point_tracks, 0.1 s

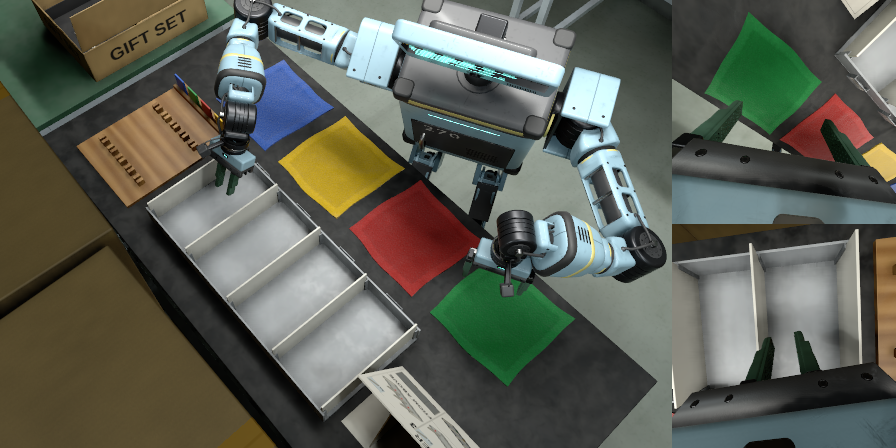R -278 -96 1612, -27 72 64, -76 -56 32, 29. L 342 122 1395, 0 50 87, -93 -31 18, 110. Base. Camera 1479, 0 -50 -87
0: (232.1, 146.7, 1.535)
1: (231.1, 190.3, 1.604)
2: (217.2, 179.6, 1.619)
10: (504.9, 253.9, 1.291)
11: (463.3, 269.3, 1.407)
12: (521.8, 289.1, 1.383)
base: (0.000, 0.000, 0.000)

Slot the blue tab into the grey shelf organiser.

0: (224.8, 131.7, 1.551)
1: (228.0, 174.8, 1.623)
2: (212.6, 166.0, 1.636)
10: (504.9, 254.0, 1.291)
11: (463.4, 269.5, 1.407)
12: (521.8, 289.2, 1.383)
